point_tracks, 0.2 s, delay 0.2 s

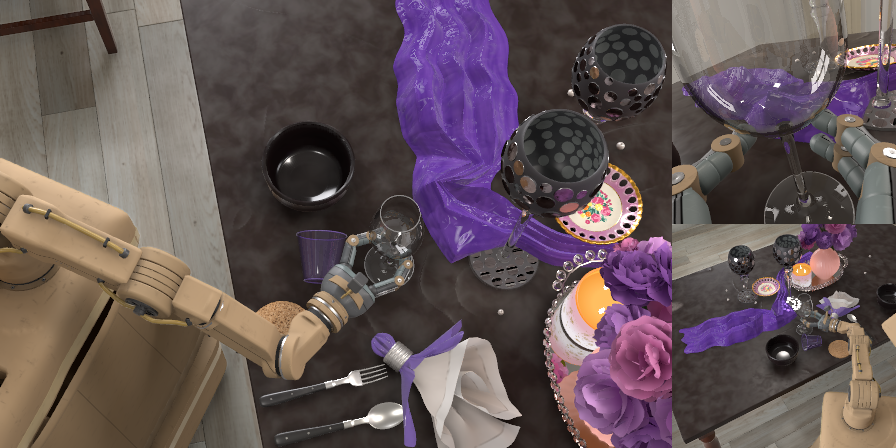R 80 33 1323, 67 -66 35, 72 69 -8, 34, tips 0 -25 122, 10 24 123, -10 24 123. Camera 1316, 2 -39 -92
0: (335.1, 302.1, 1.282)
1: (376.4, 233.0, 1.325)
2: (403.1, 258.5, 1.321)
3: (0.000, -0.025, 0.122)
4: (0.010, 0.024, 0.123)
5: (-0.010, 0.024, 0.123)

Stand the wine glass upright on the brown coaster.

0: (335.0, 302.1, 1.282)
1: (378.7, 235.3, 1.325)
2: (400.8, 256.5, 1.321)
3: (0.000, -0.021, 0.122)
4: (0.010, 0.019, 0.123)
5: (-0.010, 0.019, 0.123)
